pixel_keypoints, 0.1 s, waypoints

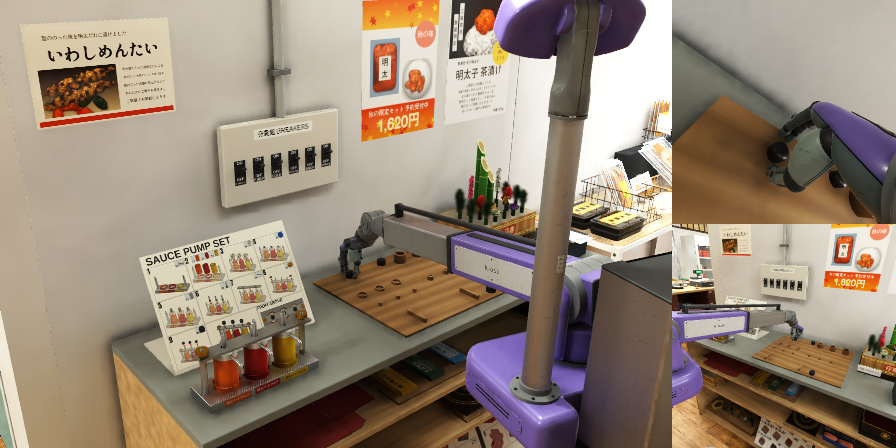R 44 150 2109, 0 93 36, -52 -30 80, 44, tips 15 18 122, 23 77 123, 6 77 123, -9 31 78, -19 32 70. Base. Camera 925, 0 -93 -36

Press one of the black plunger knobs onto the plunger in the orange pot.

R513517500519575498506563502t500500500i500500500m500500500r500500500l501500500 B500500500
